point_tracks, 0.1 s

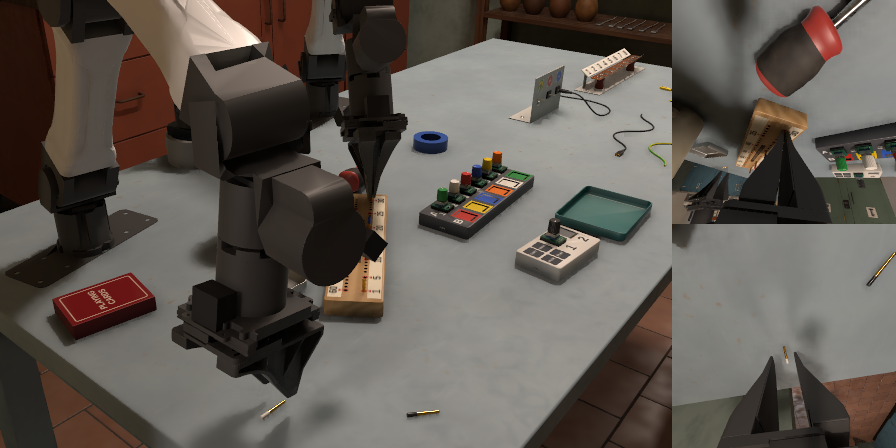R -49 137 628, -10 94 34, 77 29 -57, 26. L 48 -47 969, 7 100 0, 99 -7 12, 3. Camera 441, 0 -89 -46
0: (290.2, 252.7, 0.588)
1: (261.5, 366.8, 0.641)
2: (298.6, 388.1, 0.615)
10: (364.0, 101.3, 0.969)
11: (378.1, 188.2, 0.970)
12: (361.8, 189.3, 0.967)

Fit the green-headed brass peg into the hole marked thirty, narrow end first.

0: (290.0, 253.0, 0.588)
1: (263.8, 368.5, 0.640)
2: (295.6, 386.7, 0.617)
10: (364.0, 101.2, 0.969)
11: (377.1, 188.3, 0.970)
12: (362.8, 189.2, 0.967)
